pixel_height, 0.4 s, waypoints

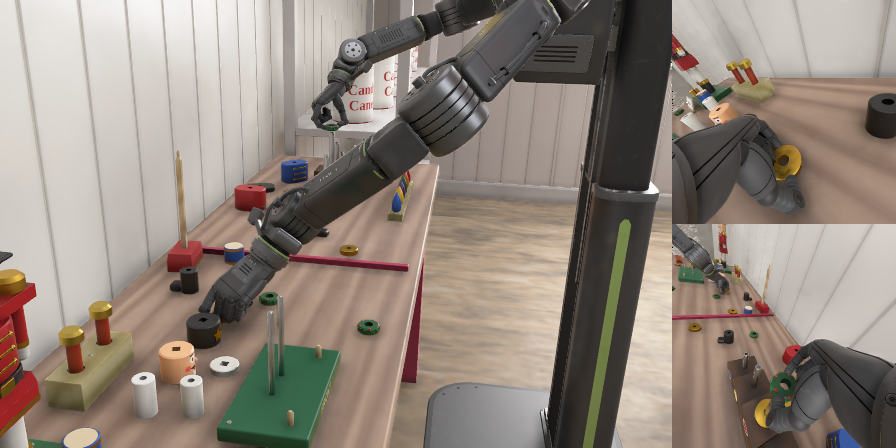R -5 335 1583, 20 93 -31, -88 2 -48, 18, tips 13 19 90, 14 60 92, 5 38 54, -9 36 48, -18 35 44. L -172 508 952, -25 95 21, 66 0 75, 25, tips 14 -13 91, 13 -65 92, 6 -37 62, -8 -34 55, -18 -33 50. Base. Camera 507, 0 34 94, 100 -1 0

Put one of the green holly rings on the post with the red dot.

R331141142500500500485t500502499i500494498m500500500r500500500l501499501 L223316000500500500485t500496499i501505499m500500496r500500497l501500498 B500500500
